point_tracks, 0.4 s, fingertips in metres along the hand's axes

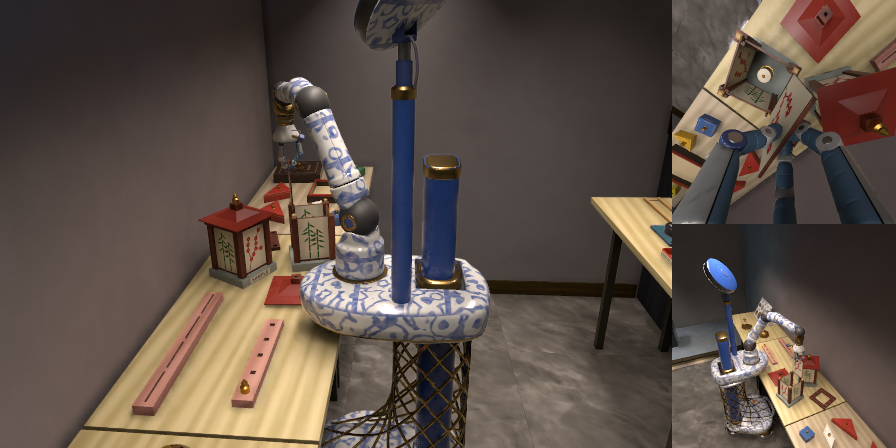R -165 -198 1928, 2 93 38, -99 7 -11, 0, tips 0 -10 146, 5 4 145, -5 4 146. Base. Camera 920, -3 -92 -39
0: (285.1, 131.4, 1.883)
1: (290.0, 165.5, 1.929)
2: (284.2, 165.9, 1.927)
3 thumb: (0.000, -0.010, 0.146)
4 index: (0.005, 0.004, 0.145)
5 middle: (-0.005, 0.004, 0.146)
base: (0.000, 0.000, 0.000)

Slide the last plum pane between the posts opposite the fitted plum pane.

0: (285.3, 134.1, 1.886)
1: (295.9, 167.8, 1.935)
2: (278.8, 168.8, 1.929)
3 thumb: (0.000, 0.019, 0.125)
4 index: (-0.028, -0.016, 0.113)
5 middle: (0.028, -0.016, 0.112)
